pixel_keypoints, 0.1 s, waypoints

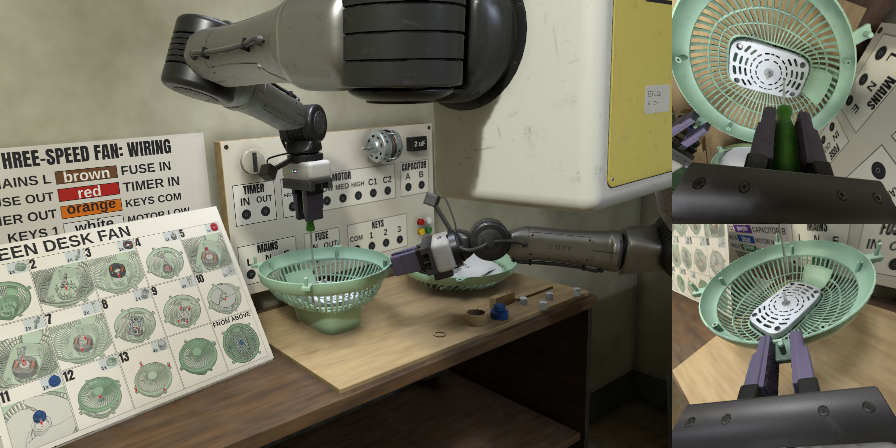R 122 75 1078, -93 28 25, 19 -21 96, 16. L -53 -21 1105, 6 98 20, -63 -12 77, 19. Base. Camera 431, -6 -98 -20

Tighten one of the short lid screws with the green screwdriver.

R630531495568561499569554493 L468391500468481497477483503
